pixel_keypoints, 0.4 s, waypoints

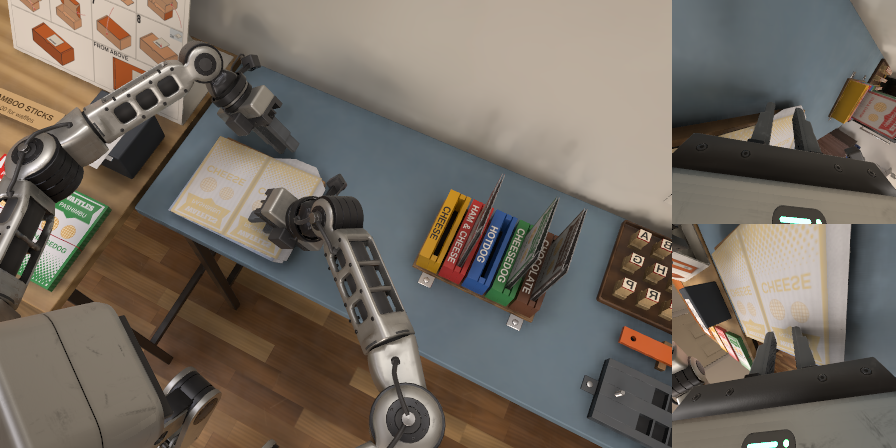R -125 -4 947, -61 2 79, 67 55 50, 23. L -92 -144 1009, 61 56 56, 67 1 -74, 26. Base. Camera 906, 0 -41 -91

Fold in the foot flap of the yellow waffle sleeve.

R465498517417492515438515516 L416328513468393512453396512 B500500500
